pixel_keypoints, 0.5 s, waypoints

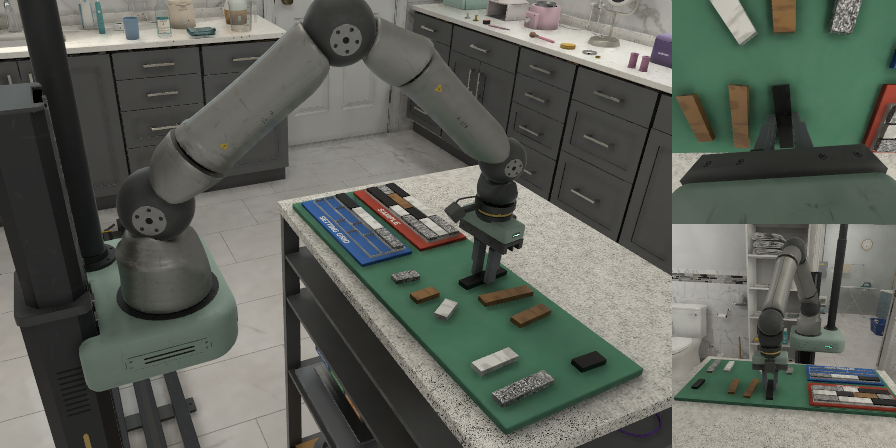R 272 88 1110, -2 87 49, -53 -42 74, 22. Base. Camera 643, 2 -87 -49

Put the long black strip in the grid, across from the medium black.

R647459499643549507634542491 B500500500
